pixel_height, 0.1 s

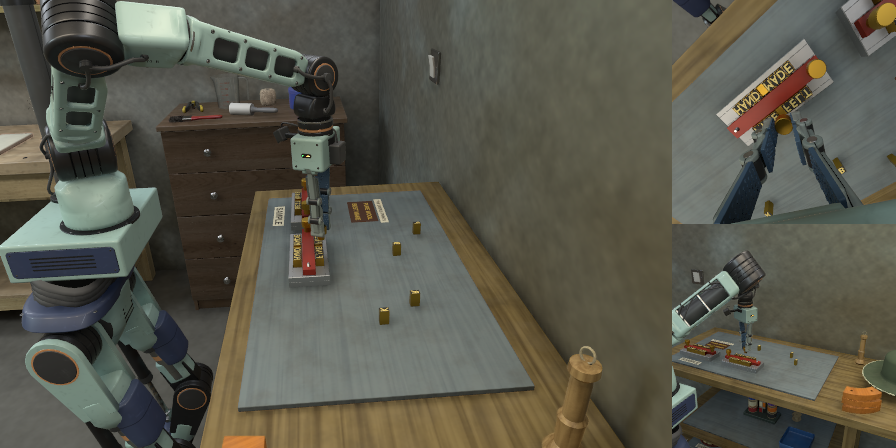R -43 418 863, 0 100 1, 34 -1 94, 21. Base. Camera 517, -1 44 90, 100 3 0

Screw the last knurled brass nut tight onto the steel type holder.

R312233098500453501488 B500500500
